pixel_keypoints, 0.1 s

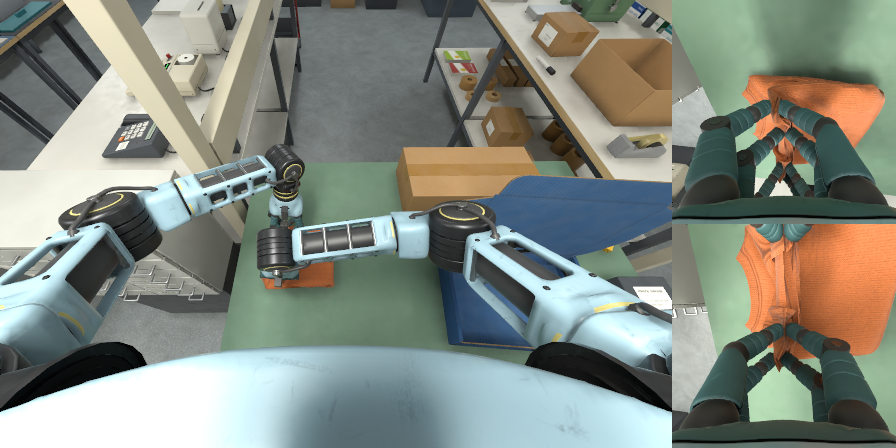R -137 119 640, -14 33 93, 99 7 13, 0, tips 18 -7 132, 19 9 132, -19 3 130, -19 -15 130. L -137 11 701, -12 63 76, 99 6 10, 1, tips 18 -1 130, 19 -18 130, -19 -7 132, -19 9 132. Base. Head 0 60. Camera 695, 0 -50 -87

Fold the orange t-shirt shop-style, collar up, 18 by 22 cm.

R441556519439568515447569515t500522488i500469480m500476484r500525487 L447464516450508513445507514t500490495i500513496m500520489r500480490 E499500
